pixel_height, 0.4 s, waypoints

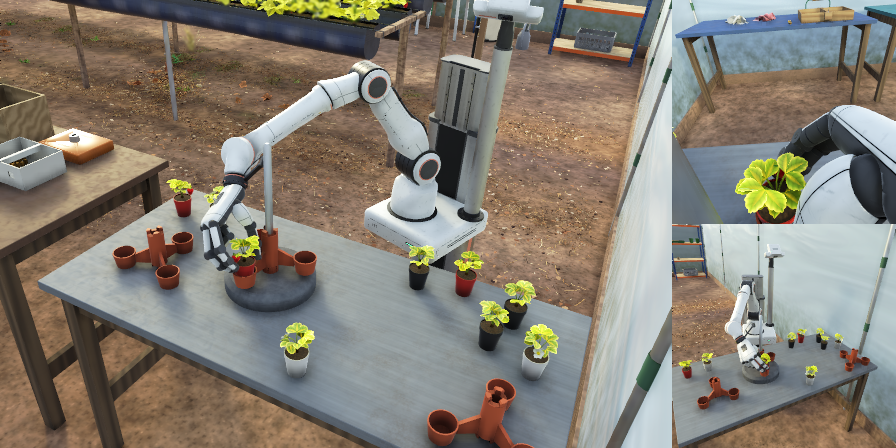R -202 840 1155, 43 79 -43, -72 1 -70, 53, tips 21 27 177, 34 101 178, 9 102 178, -14 61 79, -31 59 72. Base. Camera 967, 2 53 85, 100 -4 0

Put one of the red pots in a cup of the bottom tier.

R242259127500500500511t500496500i500507500m500506500r500498506l500499504 B500500500
